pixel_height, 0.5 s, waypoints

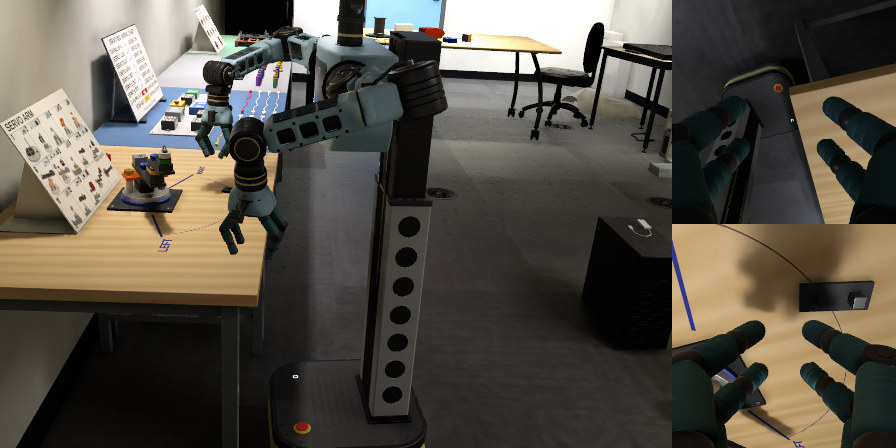R -310 559 1899, -2 100 -9, 97 0 -23, 25, tips 19 -21 131, 19 21 131, -19 21 131, -19 -21 131. L -127 539 1214, 4 98 18, -98 0 22, 54, tips 19 35 131, 19 -35 131, -19 -35 131, -19 35 131. Base. Camera 674, 2 37 93, 100 -6 0

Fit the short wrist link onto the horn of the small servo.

R226157077501517499501t500500500i500500500m500500500r500500500 L253244135t500499500i500500500m500500500r500500500 B500500500
